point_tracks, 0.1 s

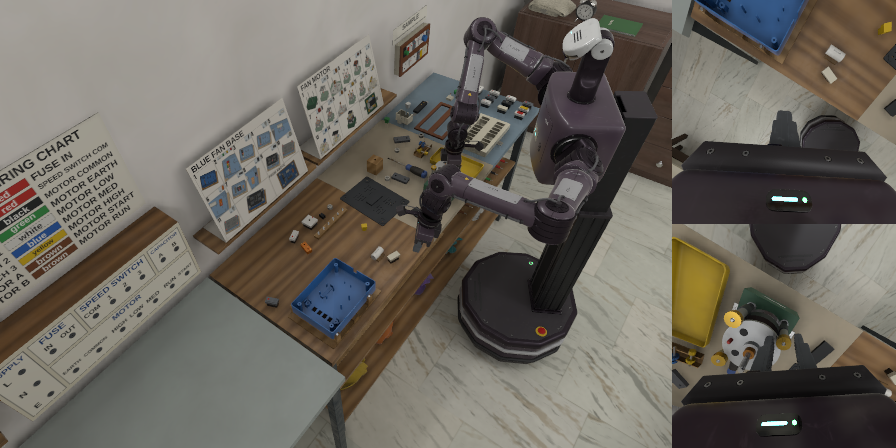R 438 -192 1852, 6 65 76, -8 76 -64, 29. L 253 74 1509, -14 67 72, 21 -69 69, 0. Base. Camera 1440, -6 -65 -76
0: (453.1, 148.9, 1.761)
1: (448.9, 168.5, 1.867)
2: (449.7, 177.3, 1.836)
10: (426.7, 220.7, 1.422)
11: (416.2, 244.4, 1.516)
12: (415.6, 249.1, 1.502)
base: (0.000, 0.000, 0.000)

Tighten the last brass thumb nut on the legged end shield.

0: (453.3, 148.8, 1.761)
1: (446.1, 169.0, 1.866)
2: (452.8, 176.8, 1.836)
10: (426.6, 220.6, 1.422)
11: (416.2, 244.3, 1.515)
12: (415.6, 248.9, 1.502)
